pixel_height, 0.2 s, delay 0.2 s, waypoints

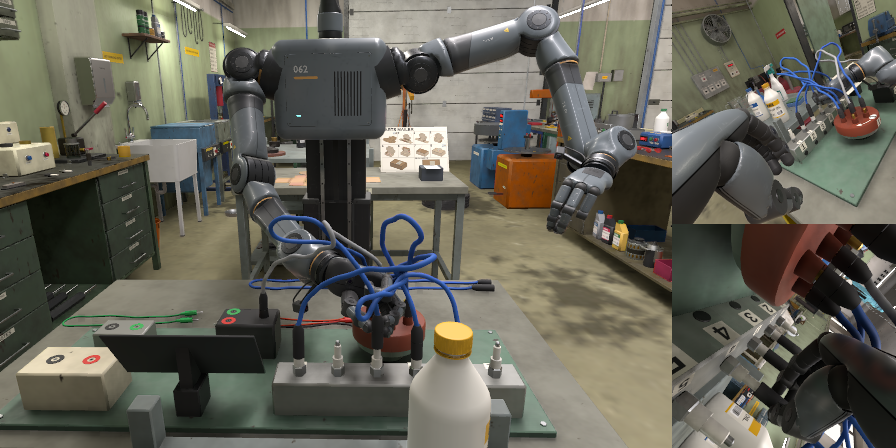R 56 327 591, 12 11 -99, 98 11 13, 9, tips 18 33 123, 25 60 125, 6 57 124, -14 43 56. L 428 250 834, -40 91 -14, 50 34 79, 24, tips 17 -26 123, 25 -67 125, 6 -67 125, -13 -40 67. Base. Camera 473, 0 28 96, 100 1 0

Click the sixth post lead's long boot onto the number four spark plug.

R374332133499500500491t504534484i499482491m500484491r500500500 L557224223500500500501t500500500i500501500m500500500r500500500 B500500500
